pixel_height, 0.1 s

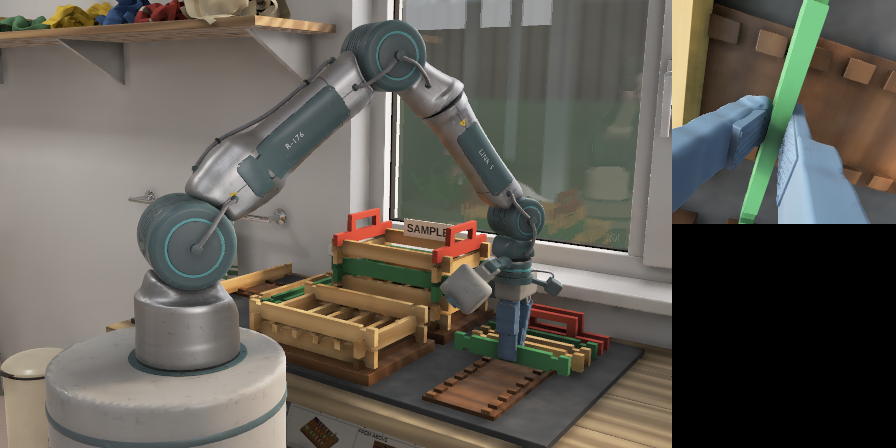R 315 471 1264, 0 100 -1, -61 0 -79, 11. Base. Camera 526, 0 18 98, 100 -1 0

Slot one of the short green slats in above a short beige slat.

R504339078500507500489 B500500500
